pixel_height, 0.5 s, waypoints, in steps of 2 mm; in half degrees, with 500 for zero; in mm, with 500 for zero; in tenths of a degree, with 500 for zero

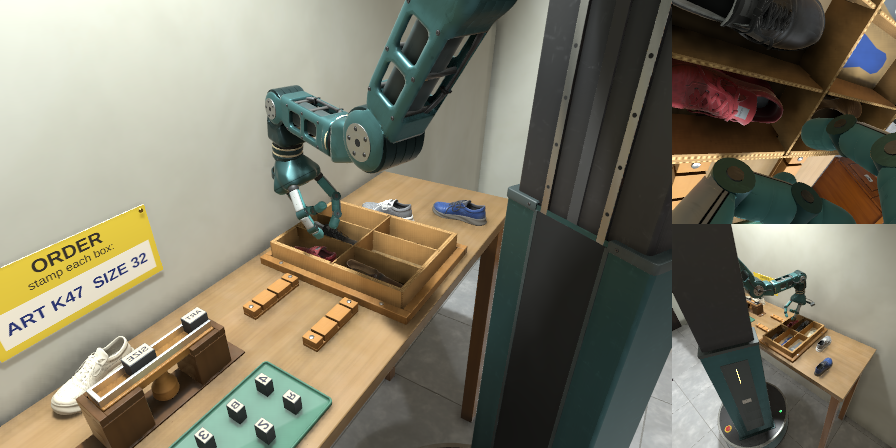R -52 443 771, 40 85 -35, 64 -53 -55, 38, tips 0 30 106, 19 11 152, -26 15 153. Base. Camera 1356, -3 49 87, 100 6 0

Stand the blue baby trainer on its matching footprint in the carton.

R322226456500499500501t500499500i501500500m500500500 B494500400
